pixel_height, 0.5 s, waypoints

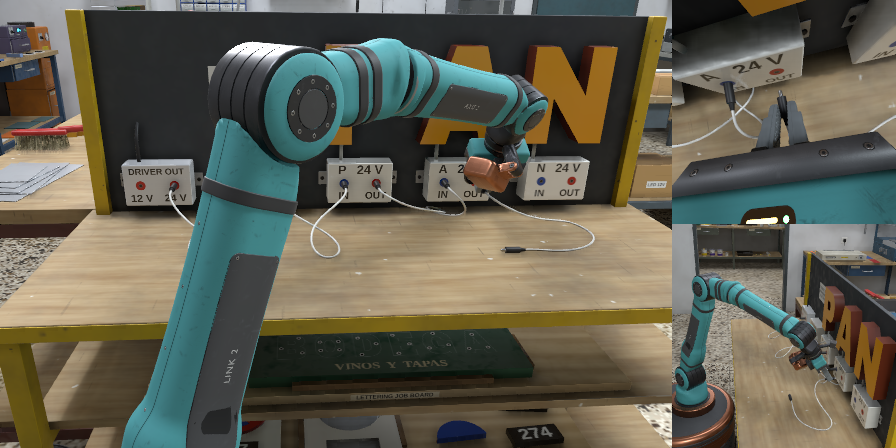R 315 356 1124, -4 84 54, 100 0 8, 11. Camera 440, 0 37 93, 100 -1 0

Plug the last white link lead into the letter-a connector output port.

R480181085501500500490
